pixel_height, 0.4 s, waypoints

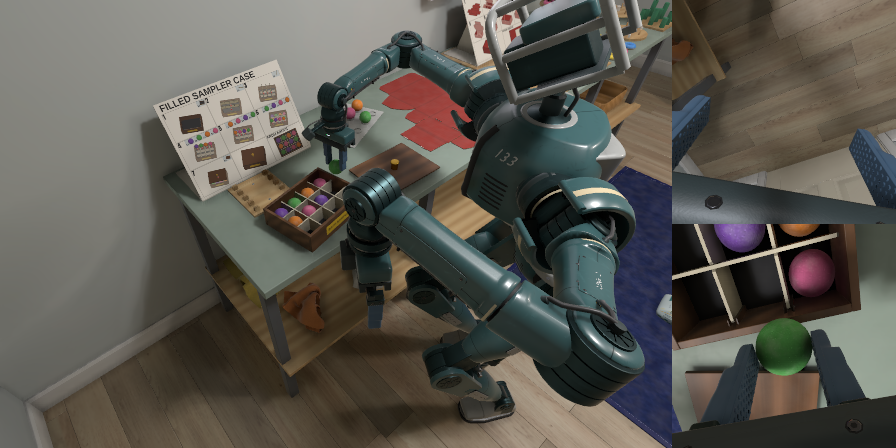R -29 736 981, 0 100 -1, -77 1 64, 42. L 34 574 412, 0 100 0, 8 0 -100, 110. Base. Camera 842, -3 71 70, 100 4 0

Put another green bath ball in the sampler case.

R332171106499500500495 B500500500
